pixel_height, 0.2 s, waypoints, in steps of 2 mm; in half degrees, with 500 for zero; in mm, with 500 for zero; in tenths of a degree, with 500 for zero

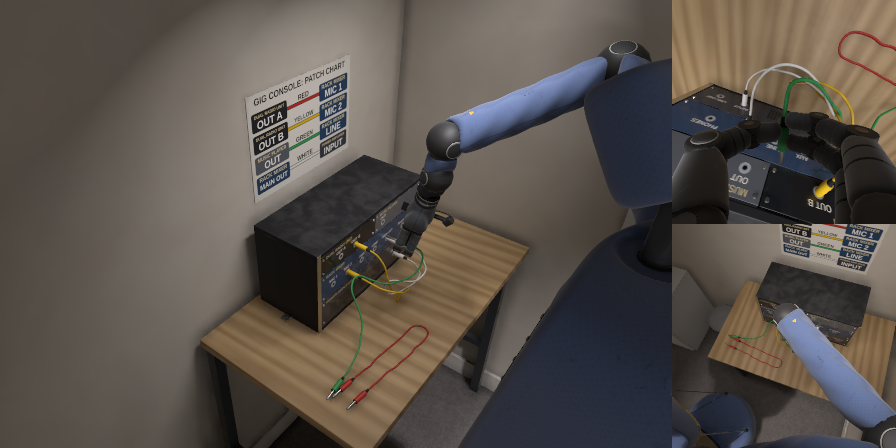R 198 901 1172, -17 96 23, -40 15 -90, 4, tips 0 -14 158, 15 10 160, -15 13 161. Base. Camera 1861, 0 58 82, 100 -1 0

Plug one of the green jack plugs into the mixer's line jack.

R399252462482525497496t500518489i500486491m500484491
